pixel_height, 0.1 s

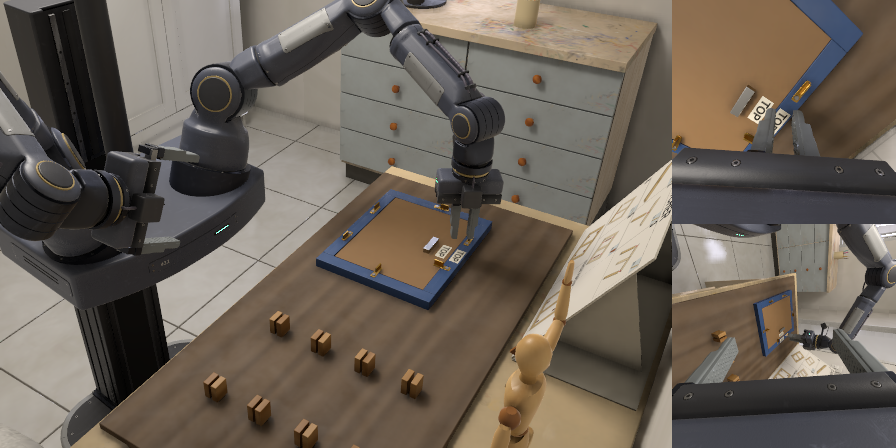R -211 500 786, 47 47 74, 25 -88 40, 110. L 237 723 1035, 0 100 0, 100 0 -1, 18. Base. Camera 794, 0 56 83, 100 -1 0

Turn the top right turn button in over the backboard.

R177199294 L467225071500535500500 B500500500
